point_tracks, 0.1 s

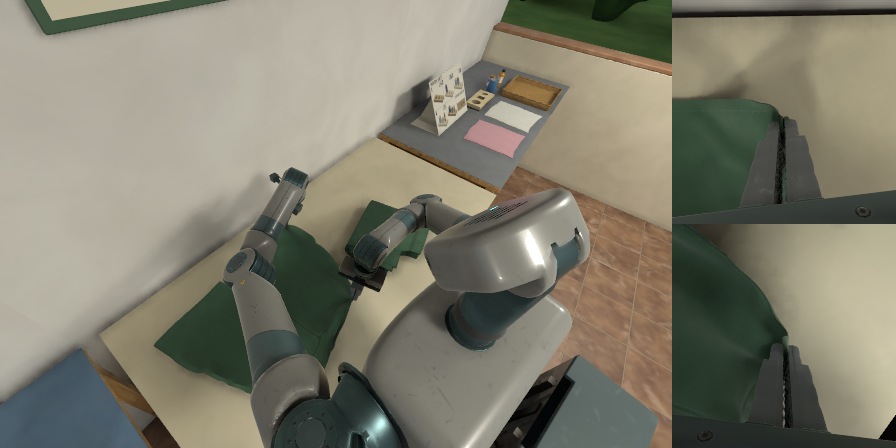R 60 230 973, -11 62 78, 91 37 -17, 3. L -200 1 1143, -28 52 81, 51 -63 59, 4. Base. Camera 955, 5 -66 -75
0: (360.0, 276.1, 0.880)
1: (350.2, 292.6, 0.975)
2: (356.8, 295.5, 0.971)
10: (287.4, 205.4, 1.047)
11: (284.4, 221.4, 1.151)
12: (280.5, 225.4, 1.136)
base: (0.000, 0.000, 0.000)

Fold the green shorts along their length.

0: (360.0, 275.5, 0.878)
1: (350.5, 292.6, 0.972)
2: (356.3, 295.0, 0.969)
10: (286.9, 204.7, 1.042)
11: (283.9, 220.7, 1.146)
12: (279.7, 225.0, 1.130)
